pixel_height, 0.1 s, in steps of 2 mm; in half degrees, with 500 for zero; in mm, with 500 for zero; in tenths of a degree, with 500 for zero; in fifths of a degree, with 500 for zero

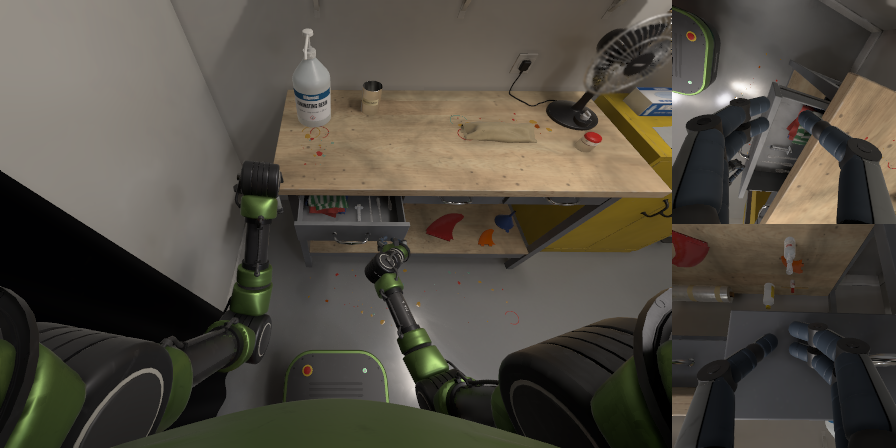R 201 854 457, 0 68 74, -99 9 -8, 11, tips 0 -15 145, 12 13 147, -12 12 146. L -185 621 465, -4 99 14, -26 -14 96, 29, tips 0 24 145, 12 -22 147, -12 -22 146. Base. Head 0 58. Camera 1639, 0 85 53, 100 0 0

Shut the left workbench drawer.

R387234393503500501504t500500500i500500500m500508503 L274201509500500500501t500501500i500500500m500500500 B500500500
